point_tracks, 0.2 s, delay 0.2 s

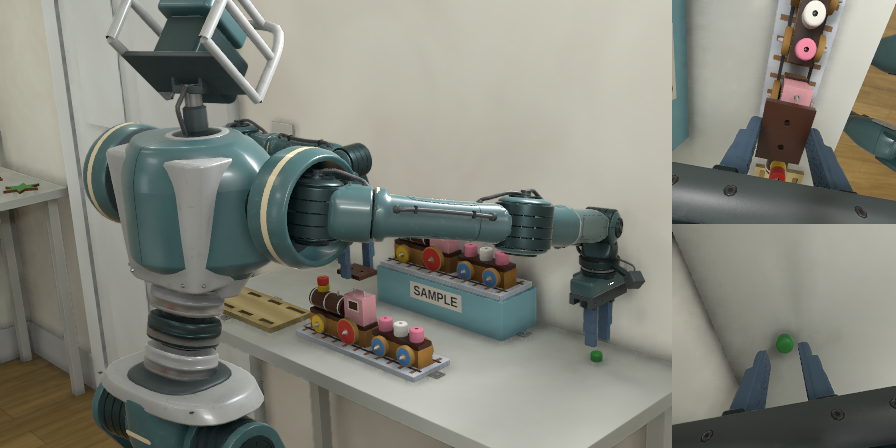R 471 202 1719, 6 96 28, -74 23 -63, 31. L 40 84 1820, 6 96 29, -75 23 -62, 47. Base. Camera 762, -6 -96 -29
0: (598.0, 272.3, 1.685)
1: (604.4, 330.9, 1.735)
2: (588.4, 339.5, 1.703)
10: (352.6, 206.6, 1.785)
11: (343.1, 271.7, 1.799)
12: (368.8, 262.5, 1.841)
base: (0.000, 0.000, 0.000)

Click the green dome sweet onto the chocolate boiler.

0: (598.0, 272.3, 1.685)
1: (604.4, 330.9, 1.735)
2: (588.4, 339.4, 1.703)
10: (354.2, 216.1, 1.774)
11: (345.0, 281.4, 1.789)
12: (369.5, 272.2, 1.829)
